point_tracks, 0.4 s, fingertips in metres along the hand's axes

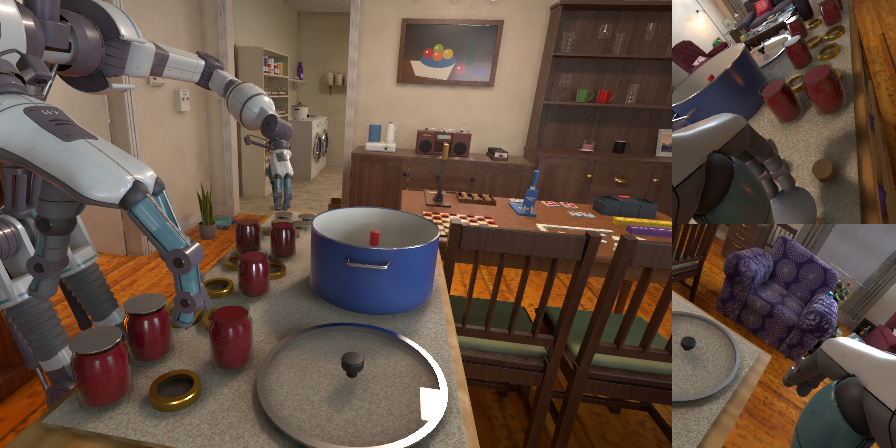R -198 59 356, -4 95 32, 99 9 -13, 119, tips 21 -14 152, 34 130 154, 9 130 155. L -184 -70 1295, -5 95 32, -38 -31 87, 39, tips 21 -28 153, 33 -86 155, 9 -90 155. Base. Camera 442, 4 -95 -32
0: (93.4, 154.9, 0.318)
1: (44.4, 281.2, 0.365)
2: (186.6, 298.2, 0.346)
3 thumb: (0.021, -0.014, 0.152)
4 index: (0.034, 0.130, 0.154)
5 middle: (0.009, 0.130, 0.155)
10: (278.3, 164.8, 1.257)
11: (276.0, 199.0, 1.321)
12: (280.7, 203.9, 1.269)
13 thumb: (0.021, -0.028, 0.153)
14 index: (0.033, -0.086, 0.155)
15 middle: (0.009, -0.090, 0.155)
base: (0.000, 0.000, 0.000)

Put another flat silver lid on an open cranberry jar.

0: (93.5, 155.8, 0.317)
1: (44.3, 282.1, 0.364)
2: (186.8, 299.2, 0.346)
5 middle: (0.008, 0.130, 0.155)
10: (276.2, 154.6, 1.144)
11: (274.3, 193.2, 1.202)
12: (278.1, 197.0, 1.163)
13 thumb: (0.022, -0.040, 0.151)
14 index: (0.033, -0.081, 0.154)
15 middle: (0.009, -0.083, 0.153)
